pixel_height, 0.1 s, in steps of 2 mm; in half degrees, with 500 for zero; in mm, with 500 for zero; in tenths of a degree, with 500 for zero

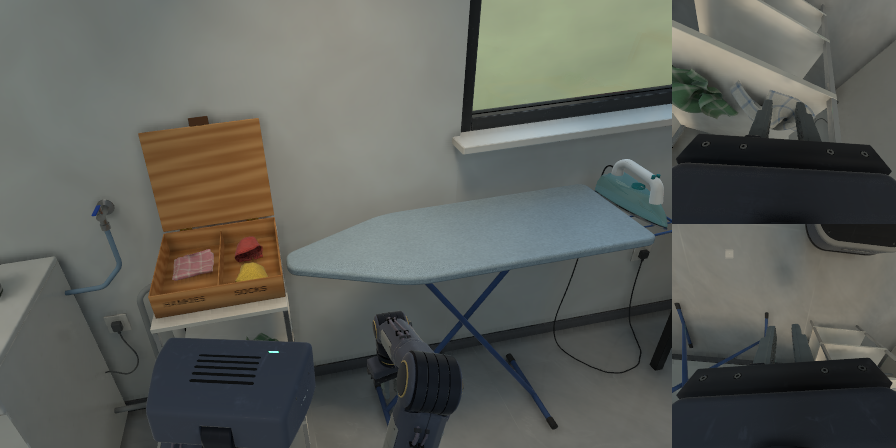R 71 1014 803, 0 100 0, -93 0 -37, 20. L -463 1123 957, -14 89 44, -87 10 -48, 30. Base. Camera 1745, -4 53 85, 100 7 0

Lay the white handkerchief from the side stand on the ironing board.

R391390366 L208379308502516507500
